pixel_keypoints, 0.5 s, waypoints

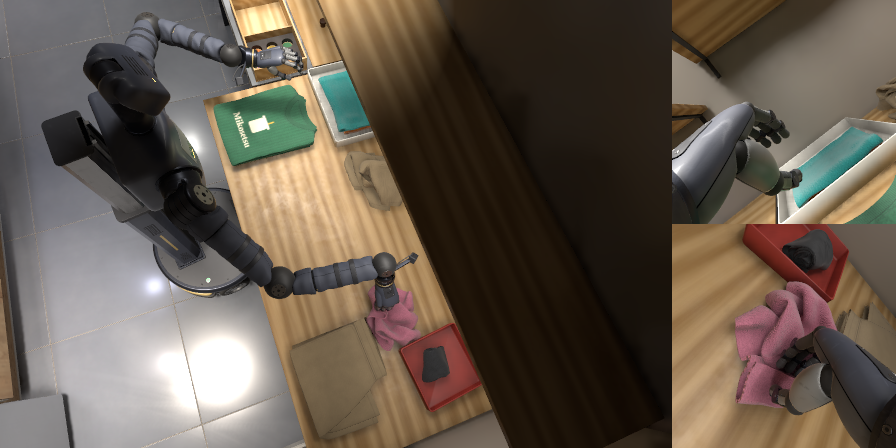R 163 235 1347, -16 13 98, 38 92 -6, 24, tips 15 28 124, 21 66 125, 4 68 125, -12 66 122, -27 69 109. L -151 -539 1418, 65 23 72, -76 23 61, 45, tips 15 -17 125, 21 -77 125, 4 -77 125, -13 -78 122, -28 -80 109. Base. Camera 2136, 7 -31 -95

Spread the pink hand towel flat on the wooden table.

R556603503544593502548606503t499504501i500492500m500493501r500494500l500493500 L432248500450282502465268498t500500500i500500500m500500500r500500500l500500500 B500500500
